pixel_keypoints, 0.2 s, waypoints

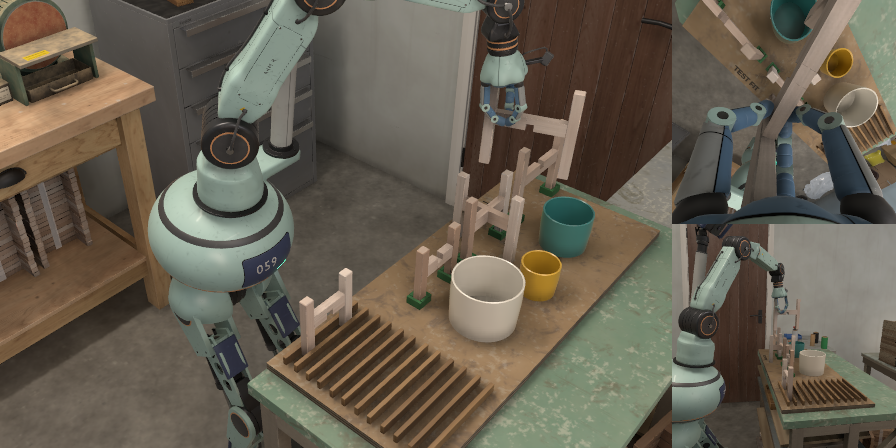R 352 -217 1582, 16 83 54, -39 56 -73, 8, tips 0 -21 146, 6 5 144, -6 5 144. Base. Camera 1118, -1 -80 -61

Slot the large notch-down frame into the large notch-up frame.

R675244528678321523675326528t500525486i492482490m507484492 B500500500
